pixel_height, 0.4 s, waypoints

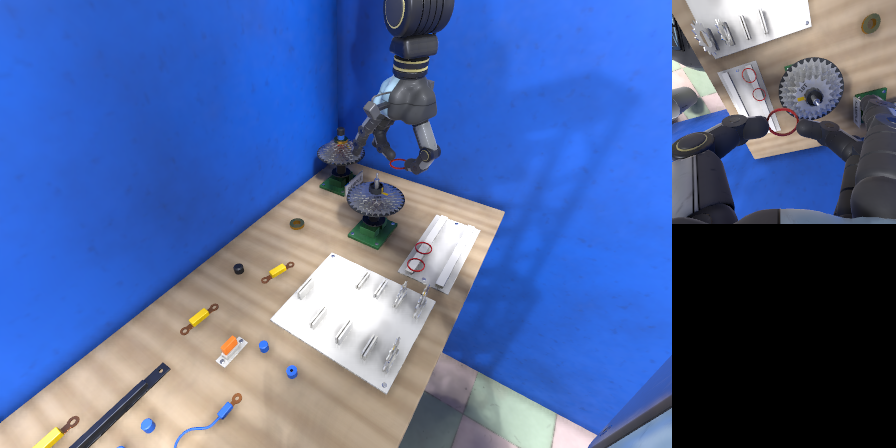R 126 369 613, 1 100 0, -61 1 79, 32, tips 0 -30 158, 30 101 173, 0 25 160, -30 101 173. Camera 597, -1 66 75, 100 1 0

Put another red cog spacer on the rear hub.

R377170181500463501485t500503499i500500500m500495498r500501500
